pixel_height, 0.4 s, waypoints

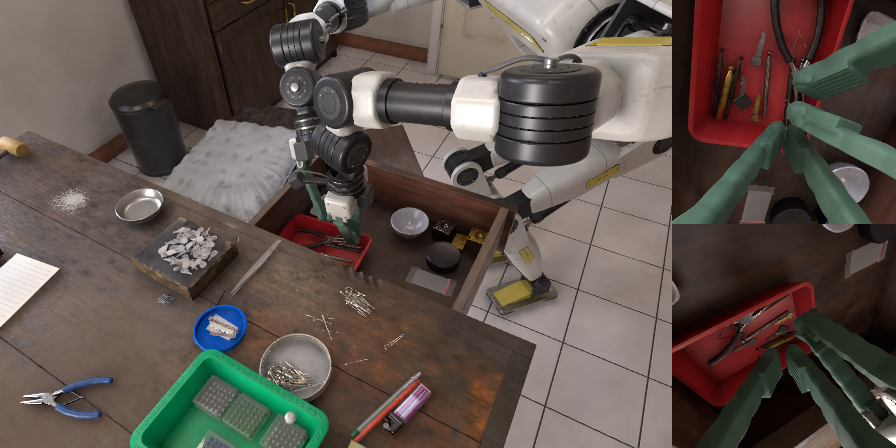R -49 658 664, 15 82 -56, 78 -44 -44, 6. L -3 691 636, 5 99 13, 37 -14 92, 1. Camera 762, -4 72 69, 100 5 0

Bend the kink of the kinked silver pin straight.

R328205120500500500514 L352228087500500500499
